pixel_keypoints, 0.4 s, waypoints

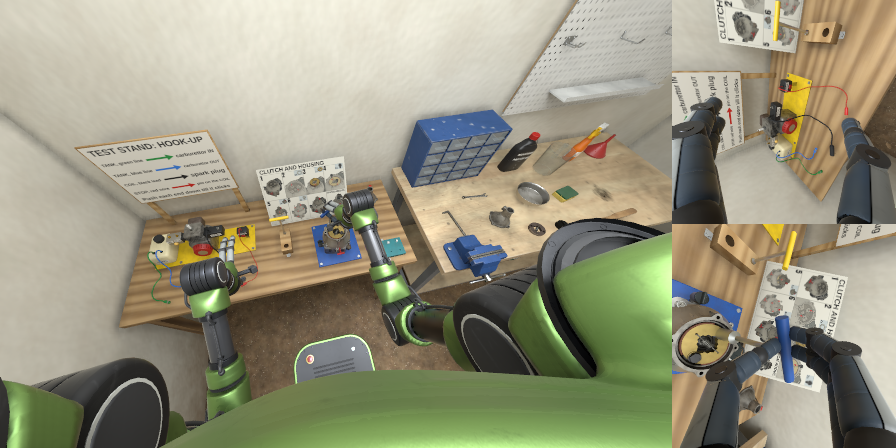R -33 -45 888, -58 -16 80, -43 -77 -47, 7, tips 0 -11 144, 12 13 146, -12 13 147. L -328 119 734, -21 -28 94, 18 93 32, 126, tips 0 75 145, 12 -74 147, -12 -74 147. Base. Head -12 58. Camera 1834, 0 -53 -85

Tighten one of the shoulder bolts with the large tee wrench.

R482494490489481503490476511t500523487i500478490m500477489 L391581500 B500500500
